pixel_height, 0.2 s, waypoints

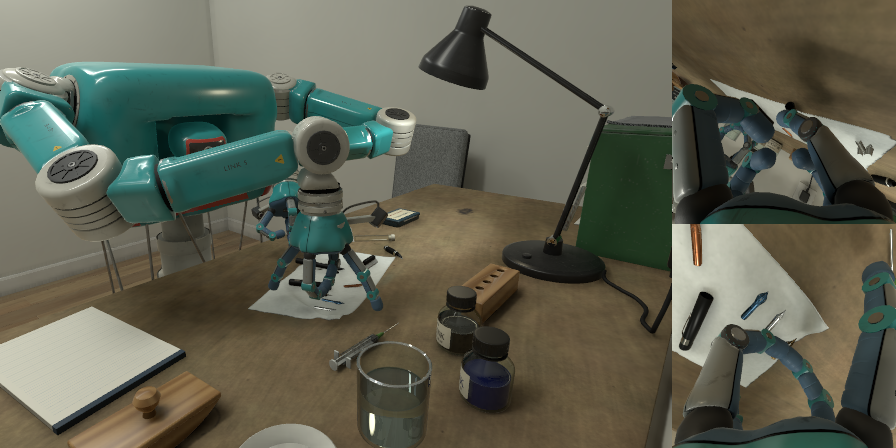R -21 285 552, 0 100 0, -40 0 -91, 0, tips 0 -4 110, 81 0 119, 0 4 110, -81 0 119. L -82 285 753, 13 72 -68, -14 70 71, 6, tips 0 0 123, 20 0 91, 0 -19 91, -19 0 91. Camera 315, 0 31 95, 100 1 0

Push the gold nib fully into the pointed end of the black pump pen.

R323290035500500500500t500515485i497500502m500478477r503500501 L292245030500500501501t500501500i499500500m500499500r501500500
